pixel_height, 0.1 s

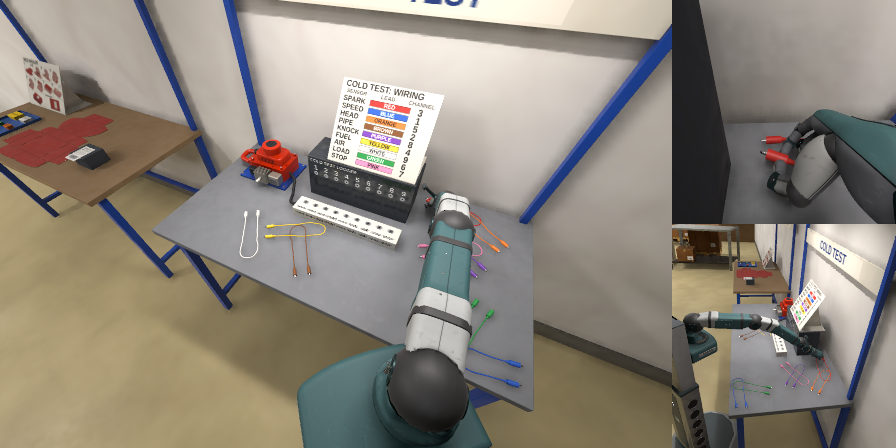R 416 831 841, -29 86 42, 84 2 54, 3, tips 19 33 107, 20 56 108, 6 45 63. Base. Head -15 49. Camera 856, 0 75 66, 100 0 0

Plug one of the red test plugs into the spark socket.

R429203026500500500497t500504496i501491495m500499500 B500500500 E500500
